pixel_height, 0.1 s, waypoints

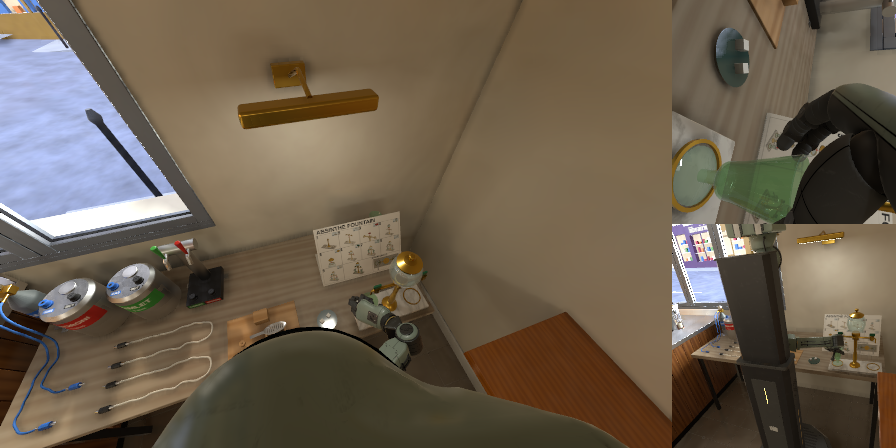R 132 914 338, 16 72 68, -98 1 22, 79, tips 19 7 148, 31 105 150, 8 105 150, -13 48 80. Base. Head -18 50. Camera 1042, 0 77 64, 100 0 0

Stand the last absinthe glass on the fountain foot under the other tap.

R367310169501500500509t500496500i500504500m500505500r500501499 B500500500 E496503
